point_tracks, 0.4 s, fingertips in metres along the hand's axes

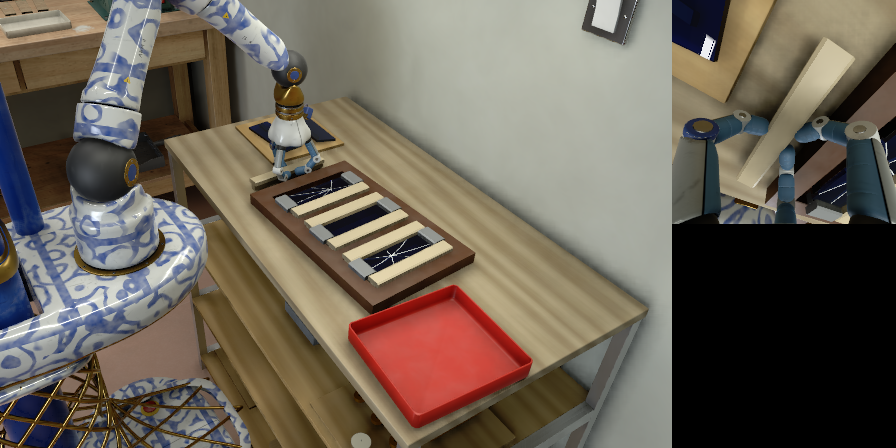R -105 -112 1393, -4 81 59, 60 49 -63, 27, tips 0 -26 133, 15 12 129, -14 12 129. Base. Camera 1592, 3 -80 -59
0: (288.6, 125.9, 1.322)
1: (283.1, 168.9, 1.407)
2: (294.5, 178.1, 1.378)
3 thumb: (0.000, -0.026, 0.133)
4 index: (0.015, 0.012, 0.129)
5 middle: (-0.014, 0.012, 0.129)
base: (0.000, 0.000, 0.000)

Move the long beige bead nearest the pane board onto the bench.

0: (288.6, 126.3, 1.322)
1: (279.9, 166.7, 1.417)
2: (297.9, 181.2, 1.370)
3 thumb: (0.000, -0.034, 0.134)
4 index: (0.032, 0.018, 0.134)
5 middle: (-0.032, 0.018, 0.134)
